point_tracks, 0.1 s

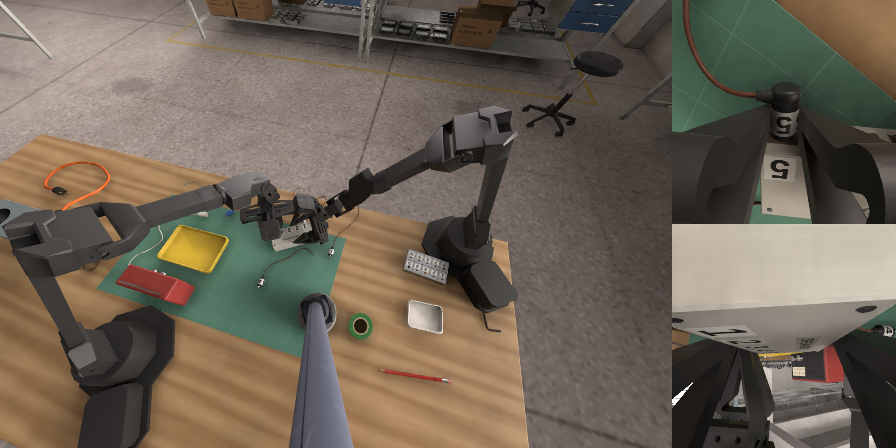R -130 27 690, -80 46 39, 26 85 -47, 56. L -196 17 711, -5 58 81, 96 -20 20, 14. Camera 649, 0 -49 -87
0: (323.1, 213.3, 0.642)
1: (290.8, 221.5, 0.707)
2: (295.0, 242.8, 0.672)
10: (265.4, 203.7, 0.614)
11: (278.5, 227.3, 0.714)
12: (267.7, 229.5, 0.707)

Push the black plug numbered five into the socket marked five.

0: (323.1, 213.4, 0.642)
1: (291.1, 222.9, 0.705)
2: (294.7, 241.3, 0.674)
10: (265.4, 203.6, 0.614)
11: (280.9, 226.7, 0.716)
12: (265.3, 229.9, 0.706)
